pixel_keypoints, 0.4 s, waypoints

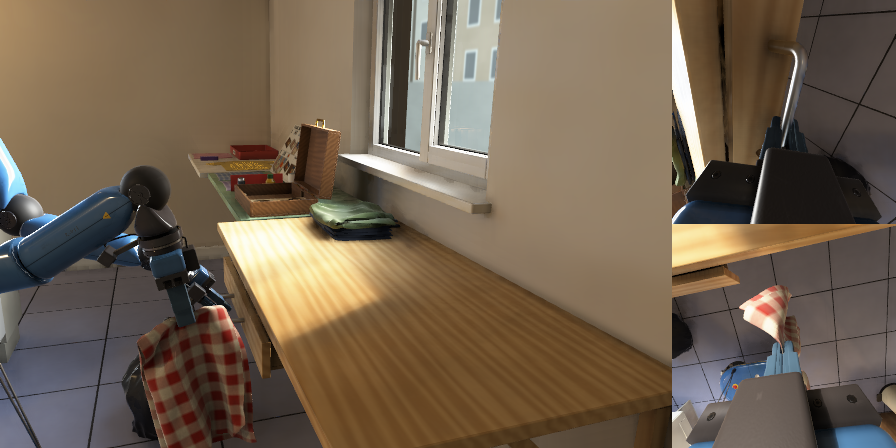R -253 155 888, 19 93 30, 33 23 -92, 4. L -285 215 1337, 65 64 41, -68 73 -6, 12. Base. Camera 1264, 2 -97 -25

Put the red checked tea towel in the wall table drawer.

R328537500348631502350640497 L286592463323640464329631464 B500500500
